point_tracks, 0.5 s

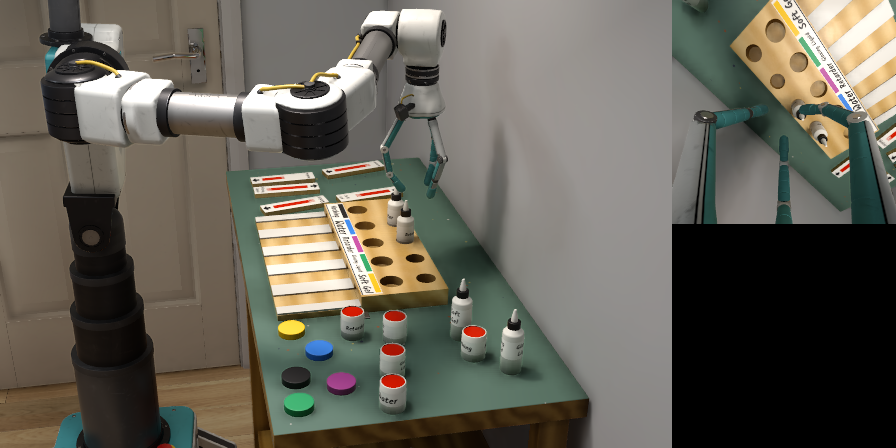R 156 -71 1734, 2 90 43, -49 -37 79, 53, tips 0 -33 199, 28 16 199, -29 17 200. Base. Camera 842, -1 -90 -43
0: (420.1, 124.4, 1.682)
1: (430.0, 192.0, 1.705)
2: (407.9, 178.7, 1.763)
3: (0.000, -0.033, 0.199)
4: (0.028, 0.016, 0.199)
5: (-0.029, 0.017, 0.200)
base: (0.000, 0.000, 0.000)

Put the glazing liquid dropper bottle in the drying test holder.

0: (452.0, 154.5, 1.567)
1: (462.1, 226.5, 1.590)
2: (437.5, 211.4, 1.647)
3: (0.000, -0.032, 0.200)
